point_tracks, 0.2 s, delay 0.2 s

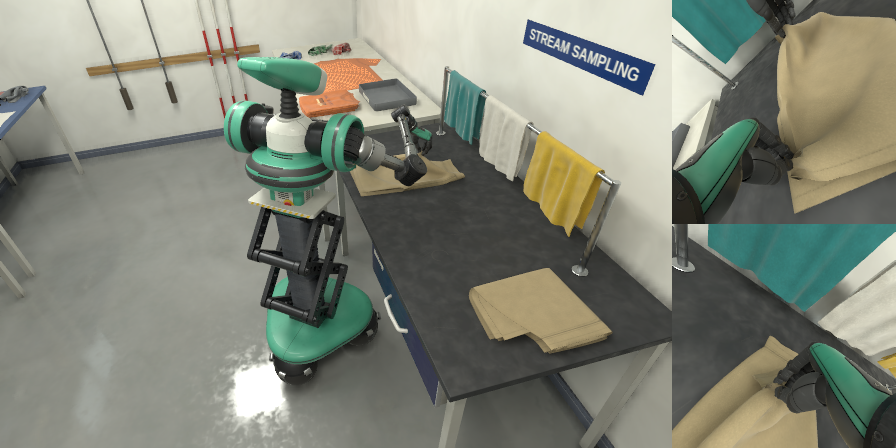R 392 -334 1883, 7 78 62, 100 -8 -2, 0, tips 14 39 124, 22 52 126, 1 51 125, -13 47 122, -28 49 109. L 115 -305 1994, 6 78 63, -97 20 -16, 0, tips 16 -43 124, 22 -55 127, 5 -45 124, -13 -47 122, -28 -49 109. Base. Camera 1830, -7 -78 -62
0: (422.4, 125.4, 1.809)
1: (418.6, 149.9, 1.883)
2: (423.0, 149.6, 1.883)
3: (0.014, 0.039, 0.124)
4: (0.022, 0.052, 0.126)
5: (0.001, 0.051, 0.125)
6: (-0.013, 0.047, 0.122)
7: (-0.028, 0.049, 0.109)
10: (358.2, 137.5, 1.919)
11: (356.8, 160.3, 1.993)
12: (360.7, 159.6, 1.996)
13: (0.016, -0.043, 0.124)
14: (0.022, -0.055, 0.127)
15: (0.005, -0.045, 0.124)
16: (-0.013, -0.047, 0.122)
17: (-0.028, -0.049, 0.109)
base: (0.000, 0.000, 0.000)

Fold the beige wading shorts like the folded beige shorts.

0: (422.5, 125.3, 1.809)
1: (418.7, 149.9, 1.883)
2: (423.1, 149.6, 1.883)
3: (0.021, 0.079, 0.101)
4: (0.018, 0.027, 0.113)
5: (0.005, 0.040, 0.119)
6: (-0.013, 0.047, 0.121)
10: (357.6, 137.7, 1.919)
11: (356.2, 160.6, 1.993)
12: (360.2, 159.8, 1.997)
13: (0.016, -0.036, 0.123)
14: (0.021, -0.061, 0.125)
15: (0.004, -0.063, 0.125)
16: (-0.015, -0.068, 0.123)
17: (-0.030, -0.067, 0.110)
